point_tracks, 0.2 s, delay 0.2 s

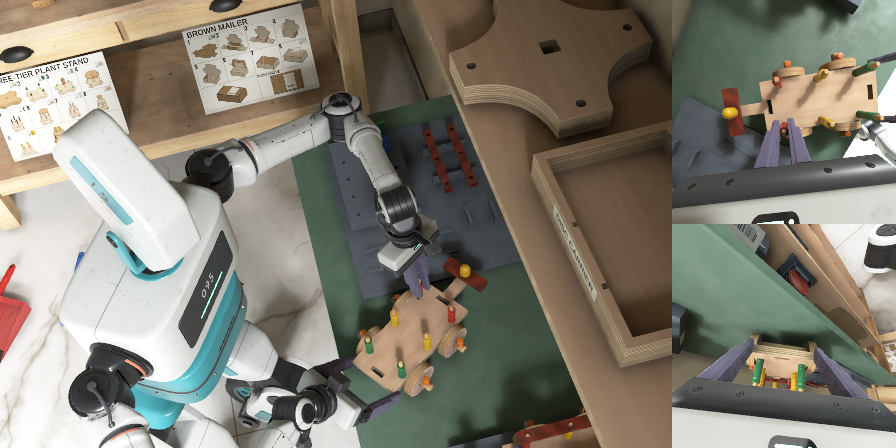R 72 315 1647, 57 -7 82, -73 -50 46, 110. L 175 132 1694, 24 65 72, -67 65 -36, 15. Base. Camera 1587, -12 -57 -81
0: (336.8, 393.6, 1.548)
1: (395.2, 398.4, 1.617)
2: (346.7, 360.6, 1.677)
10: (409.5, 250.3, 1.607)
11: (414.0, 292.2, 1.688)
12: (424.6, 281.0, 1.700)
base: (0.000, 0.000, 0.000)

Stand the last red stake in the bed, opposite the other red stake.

0: (336.7, 393.7, 1.548)
1: (393.1, 397.0, 1.618)
2: (348.4, 362.1, 1.674)
10: (409.3, 252.5, 1.616)
11: (414.9, 292.8, 1.698)
12: (423.0, 284.2, 1.707)
